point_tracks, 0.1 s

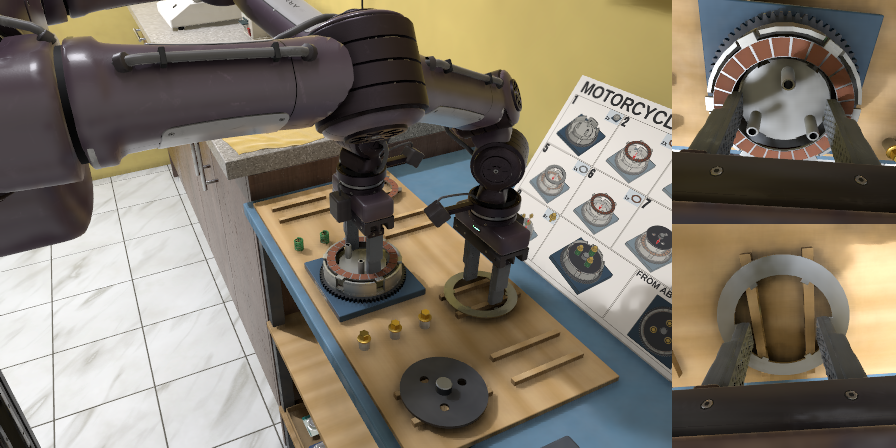R 219 89 839, 4 84 55, -40 -49 78, 51. L 41 46 864, 3 84 55, 40 49 -77, 64. Base. Camera 580, -4 -83 -55
0: (491.1, 214.6, 0.774)
1: (496.7, 296.5, 0.812)
2: (468.0, 269.2, 0.867)
10: (360.7, 184.6, 0.799)
11: (374.0, 267.9, 0.832)
12: (349.9, 238.8, 0.897)
base: (0.000, 0.000, 0.000)

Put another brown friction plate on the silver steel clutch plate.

0: (490.8, 216.1, 0.776)
1: (496.4, 297.7, 0.814)
2: (467.8, 270.4, 0.869)
10: (360.9, 186.5, 0.800)
11: (375.4, 270.9, 0.830)
12: (349.2, 239.3, 0.901)
